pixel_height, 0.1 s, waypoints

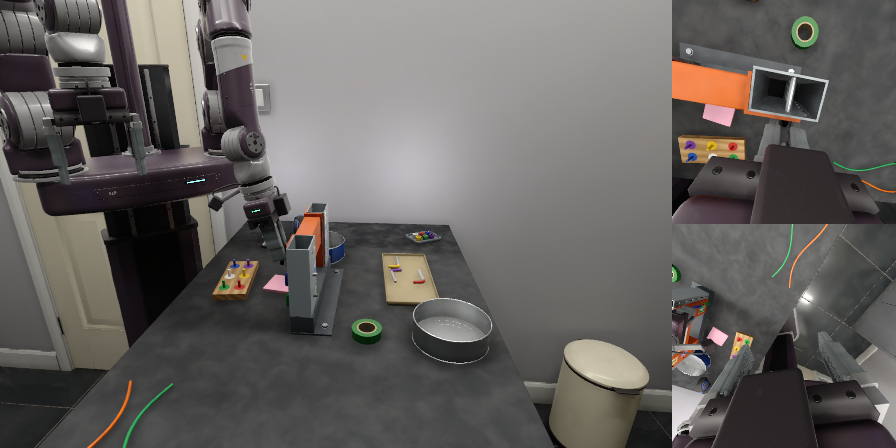R -365 132 603, 0 100 0, -83 0 -57, 94. L -117 328 721, 24 97 -2, -10 0 -99, 15. Base. Camera 501, 0 35 94, 100 1 0

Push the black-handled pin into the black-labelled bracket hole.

R104170369 L277251173500499500499 B500500500
